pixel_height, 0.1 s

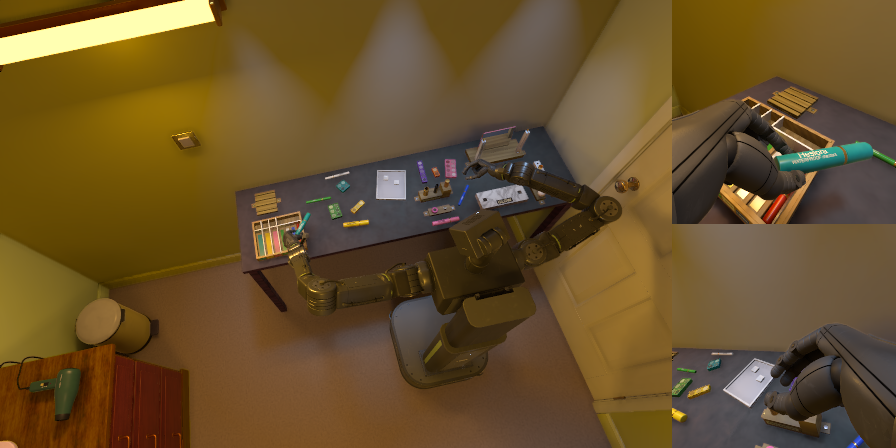R 405 1320 871, -80 58 -15, -19 0 98, 14, tips 13 26 104, 20 52 105, 5 52 106, -9 33 56, -18 33 50. L -289 1474 722, 30 69 66, 91 -1 -41, 9, tips 13 -23 105, 13 -51 105, 6 -38 53, -8 -35 47, -18 -35 43. Base. Camera 1586, -8 89 45, 100 8 0

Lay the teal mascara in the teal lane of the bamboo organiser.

R466174267500500500501t500500500i500500500m500500500r500500500l500500500 L280235116500471501491t501488497i501511497m500501501r499499499l500499500 B500500500
